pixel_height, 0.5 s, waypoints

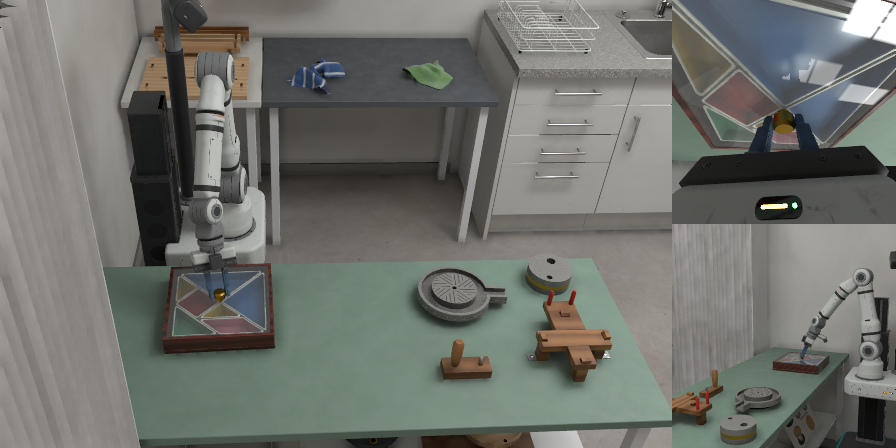R -263 1346 1437, 15 91 -40, 94 0 35, 31. Base. Camera 1419, 2 61 79, 100 -3 0

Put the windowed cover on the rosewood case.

R218292073500500500529 B500500500
